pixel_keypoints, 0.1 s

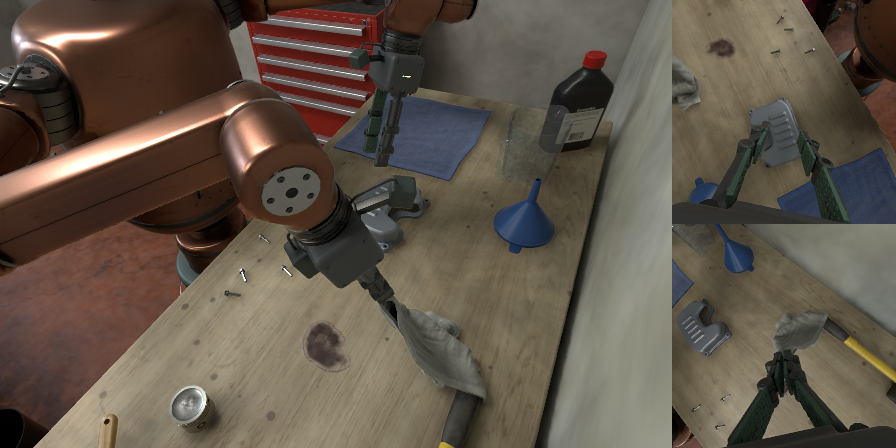R 56 83 528, 39 50 77, 44 64 -63, 2. L 79 -146 778, -15 81 56, -28 -58 76, 50. Camera 1533, -10 -69 -72

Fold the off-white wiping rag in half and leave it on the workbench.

R490469450520533465529545472 L555301500530386484551407488
